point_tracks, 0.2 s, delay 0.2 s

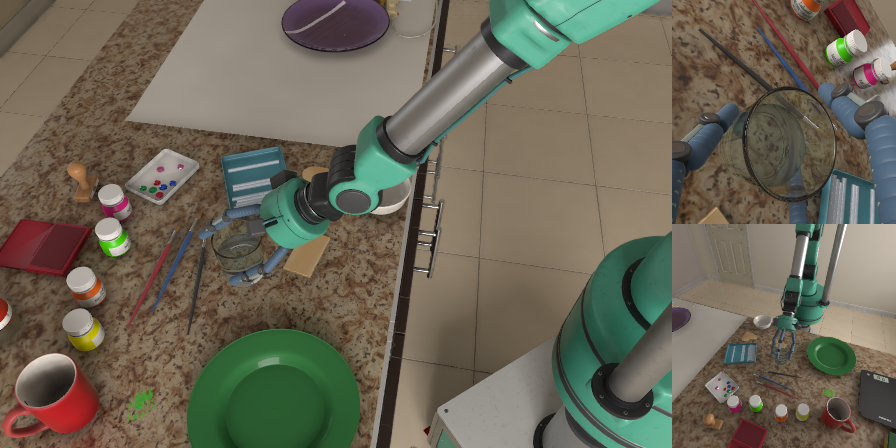R -187 45 1002, -73 37 58, -68 -52 -52, 94. Camera 864, -2 -63 -77
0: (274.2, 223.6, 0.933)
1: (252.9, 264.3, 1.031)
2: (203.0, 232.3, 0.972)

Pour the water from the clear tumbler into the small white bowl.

0: (274.3, 223.2, 0.932)
1: (248.9, 261.2, 1.026)
2: (207.7, 234.8, 0.977)
